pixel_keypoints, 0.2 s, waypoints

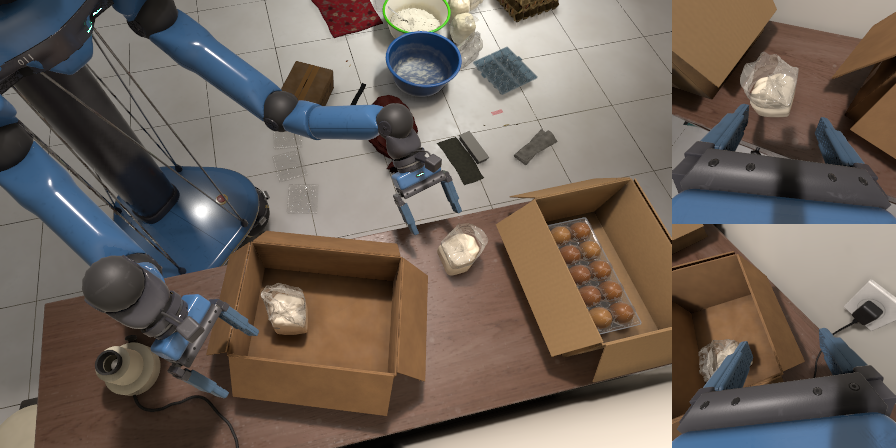R -165 218 690, 61 62 50, -36 77 -52, 94. L 214 -14 930, 43 87 26, -89 45 -4, 94. Camera 927, -2 -43 -90

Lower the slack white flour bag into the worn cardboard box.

R339644500 L580426504583518496627477497
